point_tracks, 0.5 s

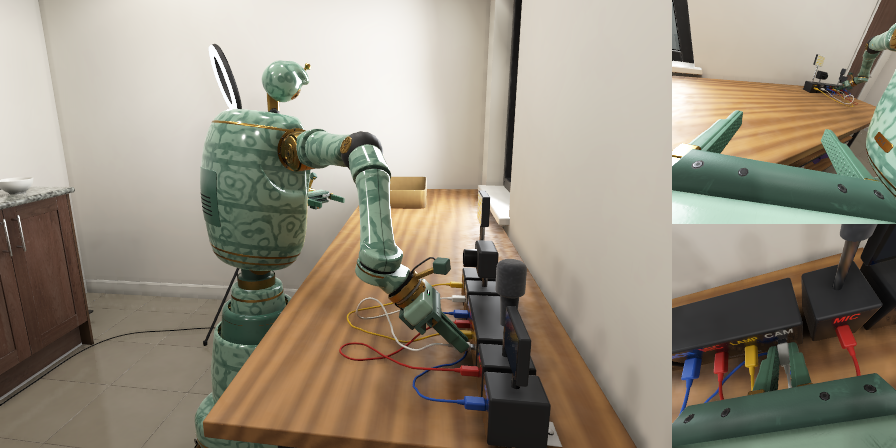R 227 214 846, 72 70 3, -19 24 -95, 15. L -20 -86 1826, 68 23 -70, -74 18 -65, 110. Base. Camera 468, -3 -97 -24
0: (412.4, 295.0, 0.842)
1: (458.6, 335.8, 0.863)
2: (459.8, 345.0, 0.829)
10: (310.4, 195.6, 1.910)
11: (317.3, 203.8, 1.784)
12: (341.8, 198.8, 1.869)
base: (0.000, 0.000, 0.000)

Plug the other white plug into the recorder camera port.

0: (416.9, 295.8, 0.841)
1: (463.5, 338.5, 0.854)
2: (464.3, 343.8, 0.835)
10: (310.5, 195.6, 1.910)
11: (317.5, 203.8, 1.784)
12: (341.9, 198.8, 1.869)
